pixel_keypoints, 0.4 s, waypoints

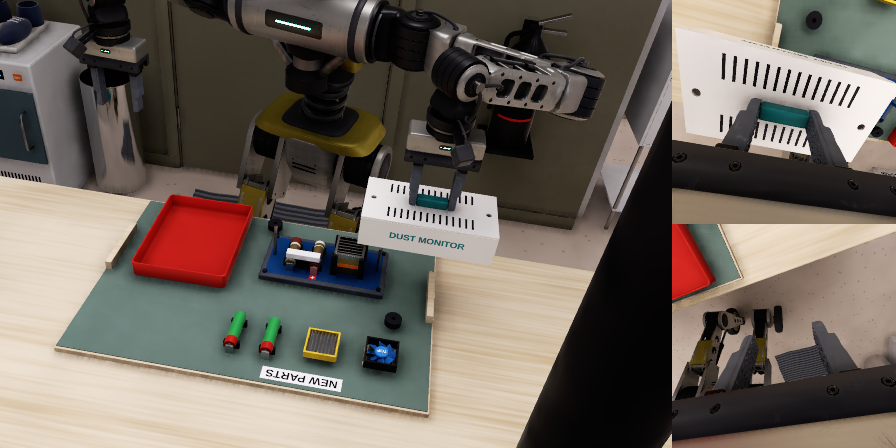R -401 -229 1195, -8 79 61, -97 -21 14, 60. L 151 -39 1005, -9 79 61, -99 -16 6, 50. Camera 1614, 8 -78 -62

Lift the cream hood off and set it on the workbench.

R276223500 L697422515656512513696521513
